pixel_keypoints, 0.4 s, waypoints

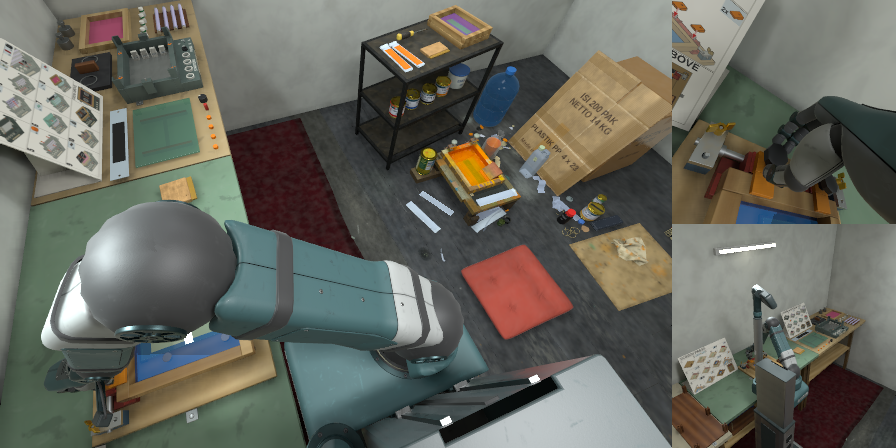R -474 310 618, -10 52 85, -99 0 -11, 26, tips 15 25 124, 24 66 125, 6 65 125. Base. Camera 766, 0 -50 -87

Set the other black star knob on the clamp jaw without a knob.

R218721490267732491250733494t500507499i499498500m501495499 B500500500
